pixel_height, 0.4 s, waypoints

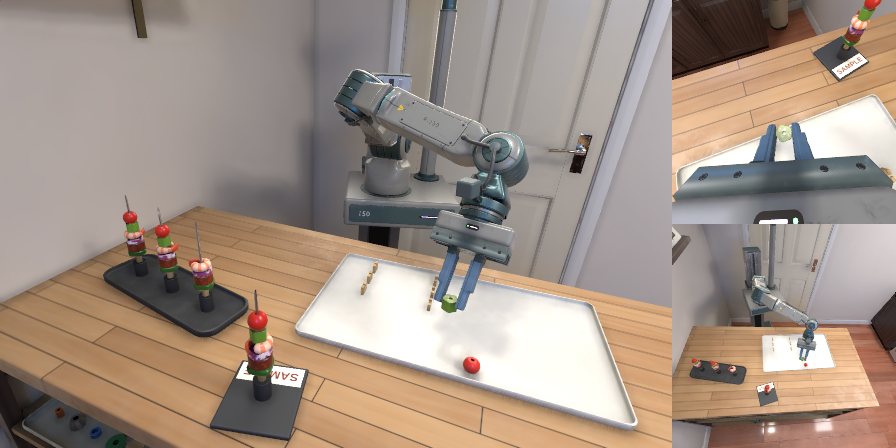R 180 337 471, -35 82 -46, -80 0 60, 21. Camera 471, 1 42 91, 100 -3 0

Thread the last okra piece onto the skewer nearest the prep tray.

R381270156500529500499
